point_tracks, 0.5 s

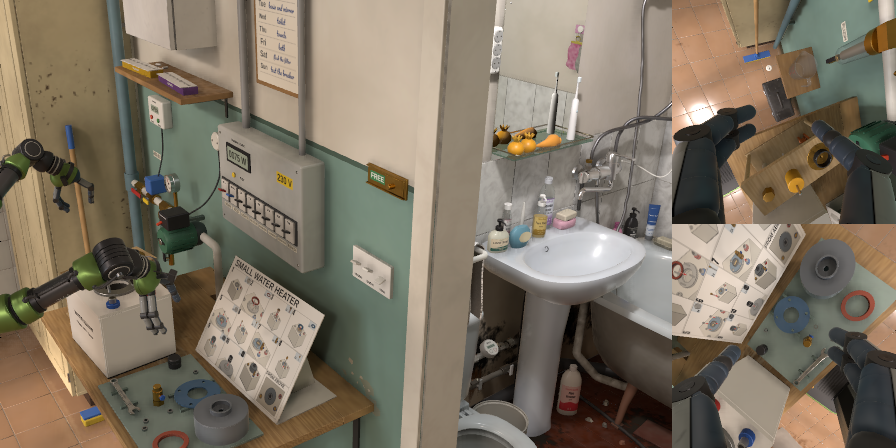R -413 217 1824, 30 80 51, -20 58 -79, 97, tips 0 -58 146, 12 56 147, -12 56 147. L -834 -68 2414, 15 74 65, 95 -28 10, 61, tips 0 40 145, 12 -39 146, -12 -39 146. Base. Camera 1207, 1 -92 -40
0: (145.1, 273.8, 1.762)
1: (175.1, 295.7, 1.871)
2: (157.0, 328.1, 1.778)
3: (0.000, -0.058, 0.146)
4: (0.012, 0.056, 0.147)
5: (-0.012, 0.056, 0.147)
10: (63.1, 172.8, 2.335)
11: (89.8, 198.5, 2.418)
12: (64.9, 205.4, 2.410)
13: (0.000, 0.040, 0.145)
14: (0.012, -0.039, 0.146)
15: (-0.012, -0.039, 0.146)
base: (0.000, 0.000, 0.000)

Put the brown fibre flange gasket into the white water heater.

0: (145.8, 274.1, 1.763)
1: (175.8, 296.0, 1.871)
2: (157.6, 328.5, 1.778)
4: (0.012, 0.057, 0.147)
5: (-0.012, 0.057, 0.147)
10: (63.6, 172.8, 2.336)
11: (90.3, 198.5, 2.418)
12: (65.4, 205.4, 2.410)
base: (-0.023, -0.118, 0.089)
